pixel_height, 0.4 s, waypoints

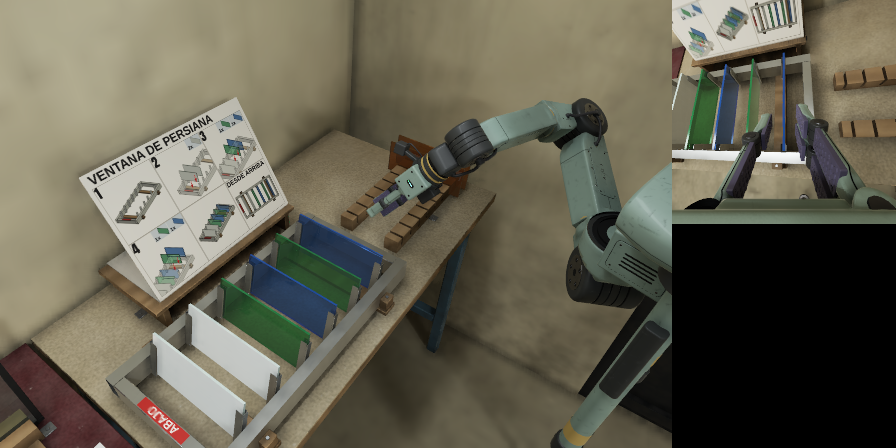R 106 667 805, -59 78 19, 58 25 78, 30. Camera 890, 1 67 75, 100 -2 0

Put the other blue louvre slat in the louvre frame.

done
